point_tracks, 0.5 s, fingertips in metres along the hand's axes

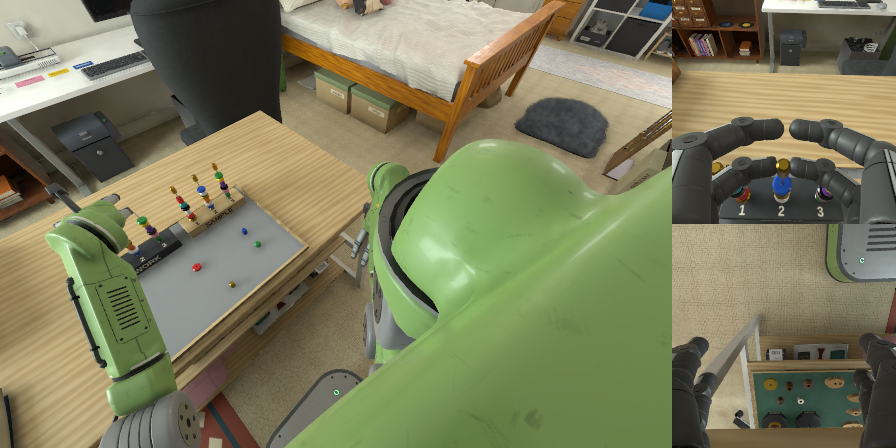R 115 54 797, 0 59 80, -68 59 -44, 126, tips 18 -74 147, 18 74 147, -18 74 147, -18 -74 147. L -537 -19 606, -63 -18 75, 68 -59 43, 3, tips 18 11 129, 18 -8 129, -18 -12 130, -18 12 130. Base. Camera 669, 0 -59 -81
0: (379.5, 216.5, 0.700)
1: (388.9, 226.8, 0.828)
2: (358.1, 257.5, 0.765)
3 thumb: (0.018, -0.074, 0.147)
4 index: (0.018, 0.074, 0.147)
5 middle: (-0.018, 0.074, 0.147)
6 ring: (-0.018, -0.074, 0.147)
10: (92.8, 224.3, 0.516)
11: (100.6, 211.6, 0.611)
12: (89.5, 217.5, 0.601)
13 thumb: (0.018, 0.011, 0.129)
14 index: (0.018, -0.008, 0.129)
15 middle: (-0.018, -0.012, 0.130)
16 ring: (-0.018, 0.012, 0.130)
base: (0.000, 0.000, 0.000)

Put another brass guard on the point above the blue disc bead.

0: (379.5, 216.5, 0.700)
1: (388.8, 226.8, 0.828)
2: (358.1, 257.5, 0.765)
10: (96.3, 227.0, 0.524)
11: (103.6, 214.1, 0.619)
12: (92.7, 220.0, 0.609)
13 thumb: (0.018, 0.011, 0.130)
14 index: (0.018, -0.009, 0.129)
15 middle: (-0.018, -0.008, 0.128)
16 ring: (-0.018, 0.008, 0.128)
